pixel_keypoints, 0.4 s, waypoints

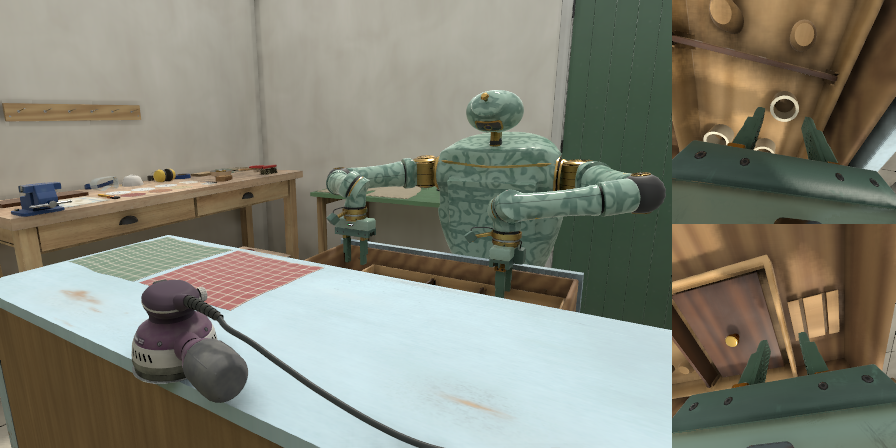R 57 101 1297, 3 97 22, -83 -10 55, 41. L 418 166 1121, 3 97 22, 56 -20 81, 53. Base. Camera 486, -2 -97 -22

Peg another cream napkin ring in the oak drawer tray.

R518490500 L666551510 B500500500
